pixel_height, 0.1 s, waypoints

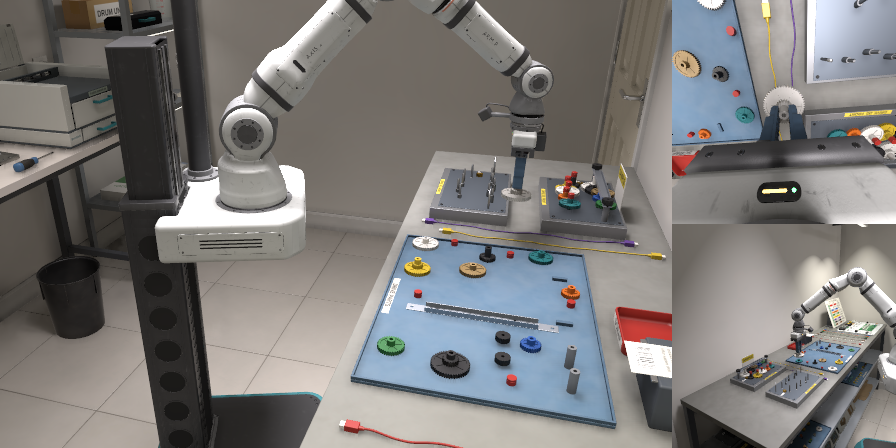R 400 479 1257, -1 100 0, 28 1 96, 13. Base. Camera 615, 0 42 91, 100 0 0

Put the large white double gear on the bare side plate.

R510169135501500500487 B501500500
